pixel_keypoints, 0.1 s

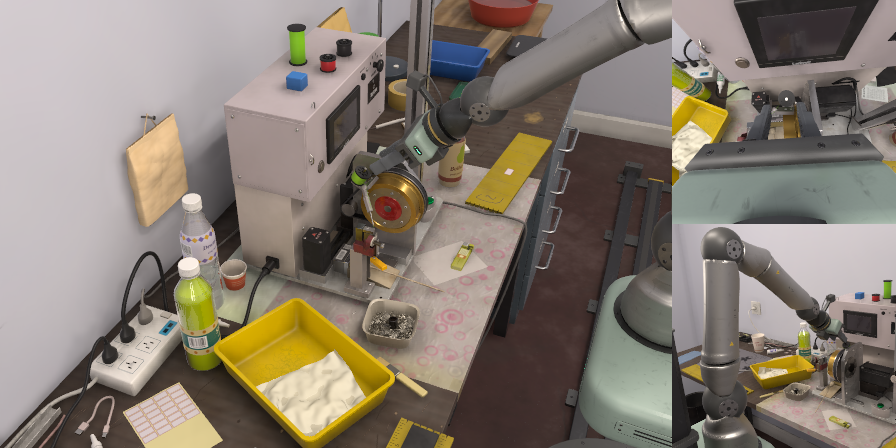R 83 -111 1265, -67 36 65, 41 -55 73, 37. Camera 923, -2 -80 -60

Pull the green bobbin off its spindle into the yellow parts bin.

R587369515531423514542400514
